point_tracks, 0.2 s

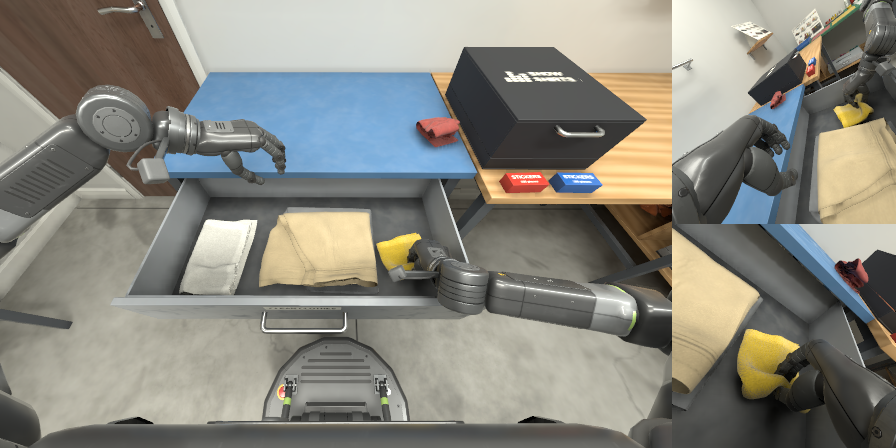R 208 111 596, 0 50 86, 12 -86 50, 7, tips 14 34 125, 24 56 126, 6 56 125, -10 43 56, -22 42 51. L -135 -103 453, 28 41 87, -85 52 3, 31, tips 15 -24 124, 21 -69 125, 4 -70 125, -12 -71 121, -28 -72 109. Base. Head 0 48. Camera 598, 0 -54 -84
0: (429.5, 246.0, 0.493)
1: (413.6, 269.5, 0.590)
2: (413.0, 260.0, 0.603)
3: (0.014, 0.034, 0.125)
4: (0.024, 0.056, 0.126)
5: (0.006, 0.056, 0.125)
6: (-0.010, 0.043, 0.056)
7: (-0.022, 0.042, 0.051)
10: (226.6, 125.8, 0.349)
11: (257.5, 178.8, 0.454)
12: (278.7, 165.6, 0.453)
13: (0.015, -0.024, 0.124)
14: (0.021, -0.069, 0.125)
15: (0.004, -0.070, 0.125)
16: (-0.012, -0.071, 0.121)
17: (-0.028, -0.072, 0.109)
base: (0.000, 0.000, 0.000)
head: (-0.002, 0.838)

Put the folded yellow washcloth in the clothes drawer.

0: (429.5, 246.1, 0.494)
1: (413.4, 268.8, 0.592)
2: (413.0, 261.6, 0.602)
3: (0.016, 0.055, 0.118)
4: (0.022, 0.047, 0.122)
5: (0.005, 0.047, 0.121)
7: (-0.021, 0.041, 0.051)
10: (226.6, 125.8, 0.349)
11: (257.4, 178.9, 0.454)
12: (278.8, 165.6, 0.452)
13: (0.015, -0.023, 0.124)
17: (-0.028, -0.073, 0.109)
